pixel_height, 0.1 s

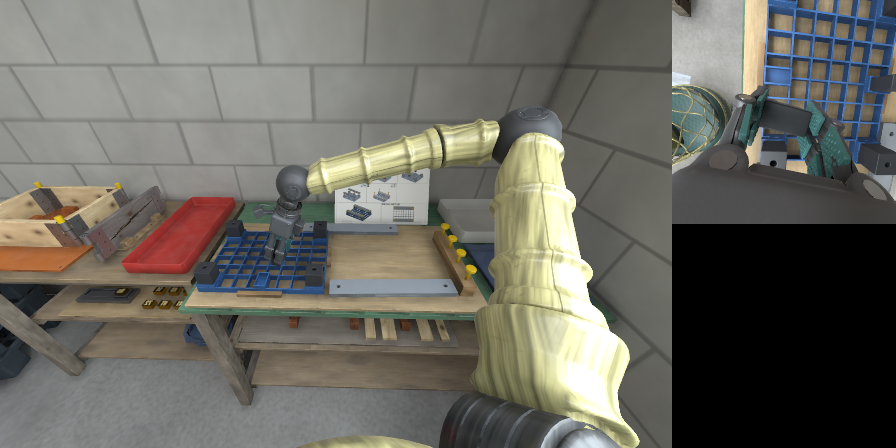R -169 463 538, -31 95 8, 23 0 97, 49. Base. Head -31 35. Camera 628, 0 57 82, 100 0 0

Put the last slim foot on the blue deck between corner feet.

R262254148500484501490 B500500500 E501500
